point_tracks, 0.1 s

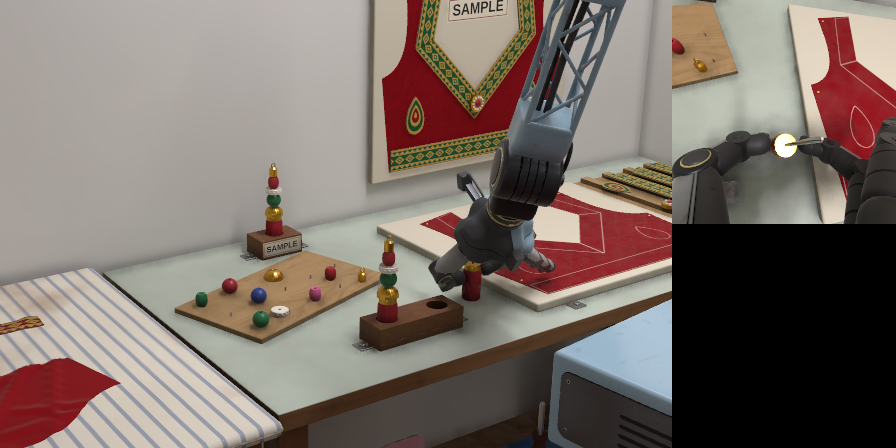R 209 80 1740, -17 54 83, 89 -27 36, 32, tips 0 -28 158, 30 123 159, 0 27 160, -30 123 158. Camera 696, 0 -94 -34
0: (491.8, 233.6, 1.640)
1: (455.6, 279.3, 1.730)
2: (483.9, 269.8, 1.749)
3: (0.000, -0.028, 0.158)
4: (0.030, 0.123, 0.159)
5: (0.000, 0.027, 0.160)
6: (-0.030, 0.123, 0.158)

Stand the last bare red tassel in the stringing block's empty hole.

0: (491.9, 233.6, 1.641)
1: (457.3, 278.8, 1.732)
2: (482.3, 270.4, 1.748)
3: (0.000, -0.026, 0.158)
4: (0.030, 0.124, 0.157)
5: (0.000, 0.022, 0.160)
6: (-0.030, 0.125, 0.157)
